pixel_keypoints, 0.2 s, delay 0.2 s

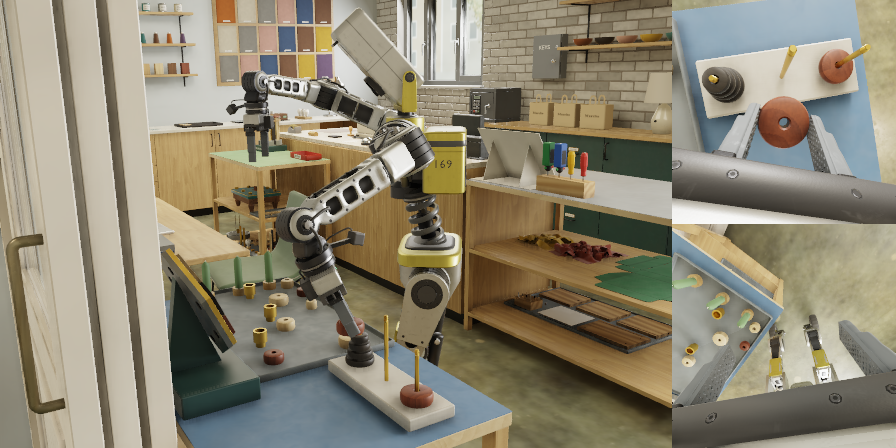R -223 -199 1897, 3 97 23, 19 -23 95, 110. L 25 180 1189, 44 86 26, 13 23 -97, 50. Base. Camera 1417, -3 -97 -23

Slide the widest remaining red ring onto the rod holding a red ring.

R420334500 L524568444558668444552647442 B500500500
